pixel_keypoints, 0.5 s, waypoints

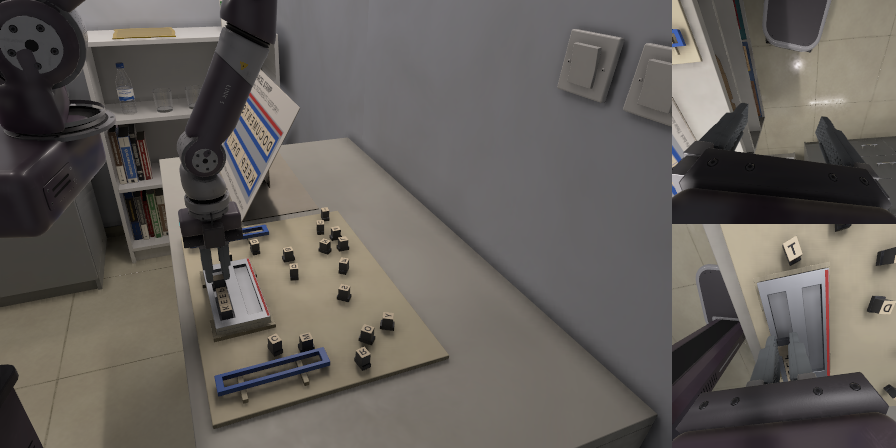R -209 84 816, -2 86 51, 94 -16 31, 17. L -561 -150 917, -2 86 51, -100 3 -8, 94. Base. Camera 1381, 2 -86 -51

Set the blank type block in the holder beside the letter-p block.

R374486503373576504392570502 L199295500 B500500500
